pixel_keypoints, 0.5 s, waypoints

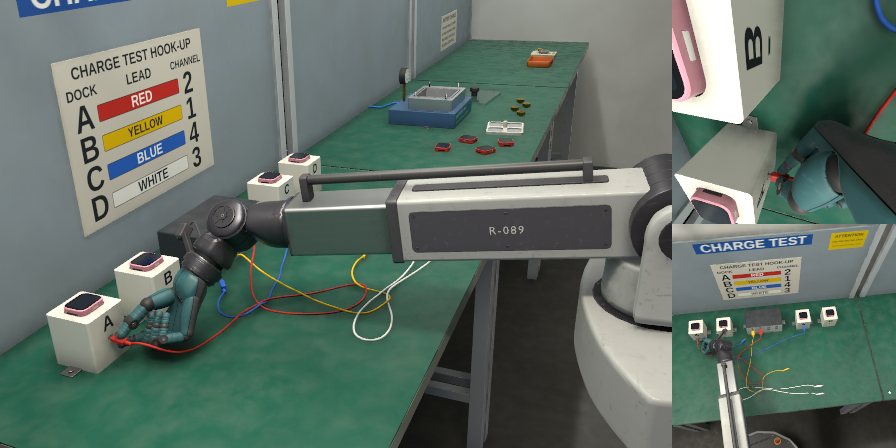R -317 163 1014, -83 31 -47, 13 92 37, 0, tips 12 46 120, 16 62 122, 6 33 71, -8 29 64, -17 31 57. Base. Camera 590, -3 -92 -40

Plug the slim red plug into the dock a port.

R357621502281651501284669500t508523487i505471489m500499499r499500499l501500501 B500500500
